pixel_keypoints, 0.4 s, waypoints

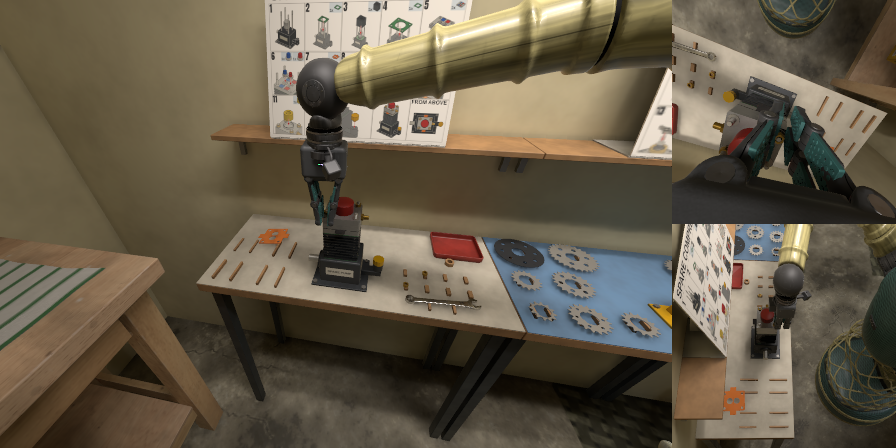R -22 -24 537, -1 82 57, -99 -7 8, 12. Camera 509, 0 -82 -57

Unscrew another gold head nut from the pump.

R484399502494484489475476516
